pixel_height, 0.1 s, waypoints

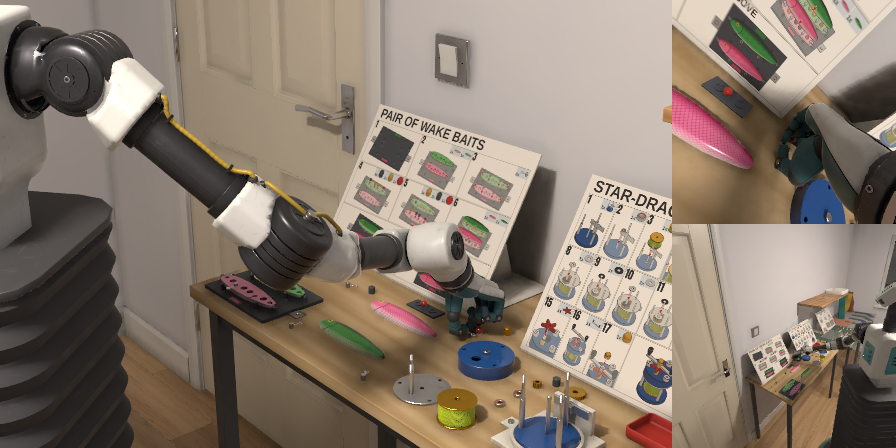R 203 836 1563, 0 100 0, 70 0 71, 0, tips 17 36 105, 19 55 107, 7 44 72, -10 41 64, -21 39 58. Base. Camera 837, -1 38 93, 100 2 0

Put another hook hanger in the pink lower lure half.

R467333000500500500500t500502499i500498499m500500497r500501497l500501497 B500500500
